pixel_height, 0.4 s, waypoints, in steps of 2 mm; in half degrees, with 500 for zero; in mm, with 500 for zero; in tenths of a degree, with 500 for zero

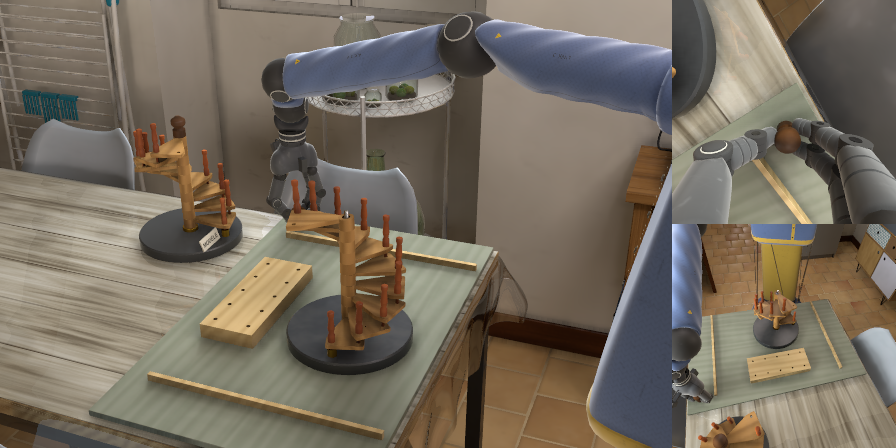R -120 940 1861, 0 100 0, 85 0 53, 16, tips 0 -19 176, 15 20 177, -15 18 177. Base. Camera 1735, -1 46 89, 100 3 0

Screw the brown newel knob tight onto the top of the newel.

R295207404500501500485t500510497i500492498m500492498 B500500500
